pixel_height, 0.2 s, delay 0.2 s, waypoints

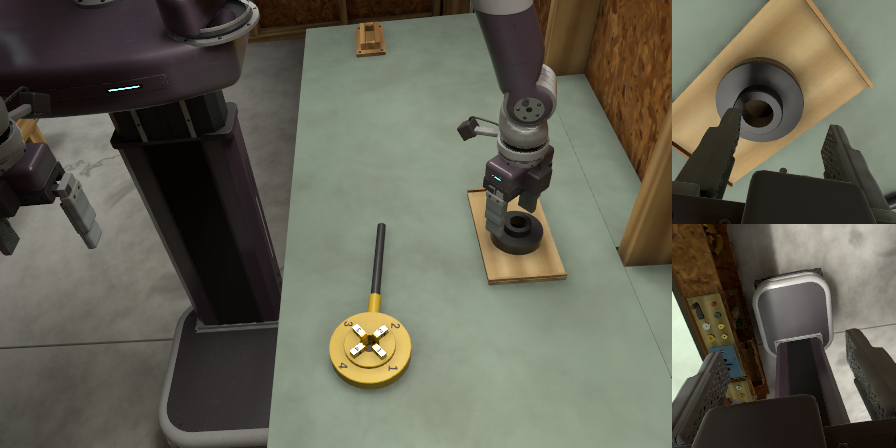R -396 475 476, 0 100 0, -100 0 -1, 94. L 205 679 653, 0 100 0, -79 0 -62, 66. Base. Camera 757, -8 71 70, 99 11 0

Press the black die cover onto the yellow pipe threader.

R048237281500500500500 L520207078500500499500 B500500500
